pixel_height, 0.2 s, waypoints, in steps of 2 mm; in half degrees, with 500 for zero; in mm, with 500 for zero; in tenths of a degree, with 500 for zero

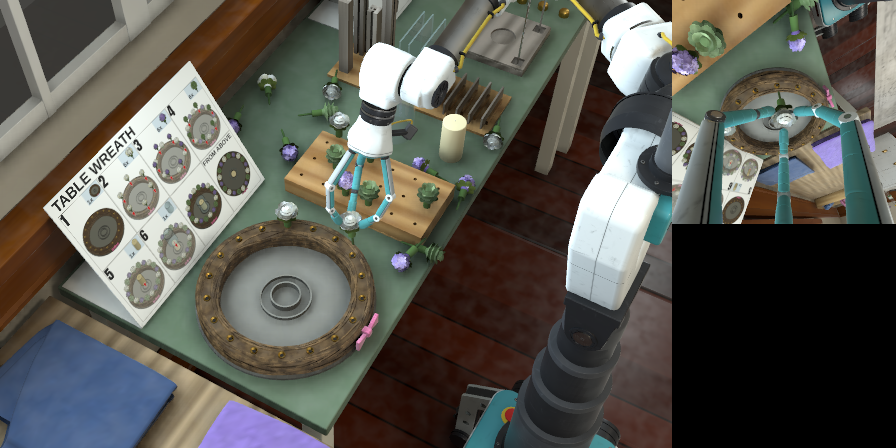R 20 1294 1037, -20 93 -32, 0 -32 -95, 34, tips 0 -23 199, 19 12 198, -22 12 199. Base. Camera 2229, 0 78 62, 100 1 0

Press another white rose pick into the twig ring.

R352223460500500500485t500514496i483490494m518488493 B500500500
